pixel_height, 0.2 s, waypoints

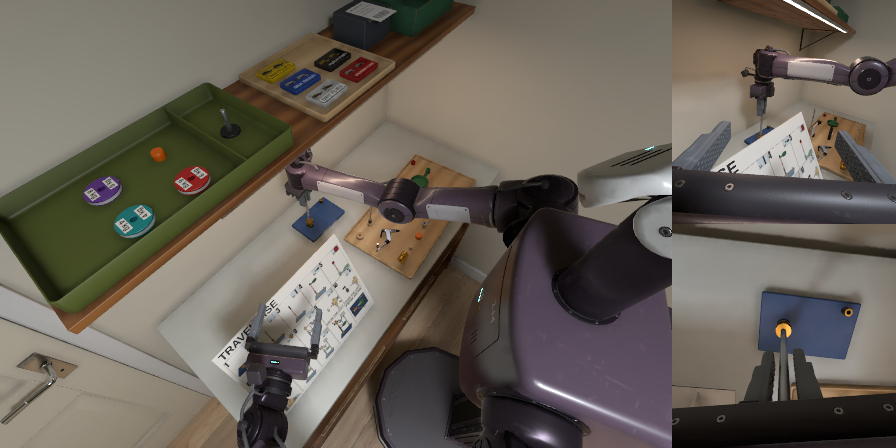R -144 828 695, 1 100 0, 48 -1 88, 19. L -125 642 234, 13 8 99, 99 -3 -12, 110. Base. Camera 988, -4 81 58, 100 5 0

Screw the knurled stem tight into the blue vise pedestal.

R304199160500481500500 L290312346500500500500 B500500500
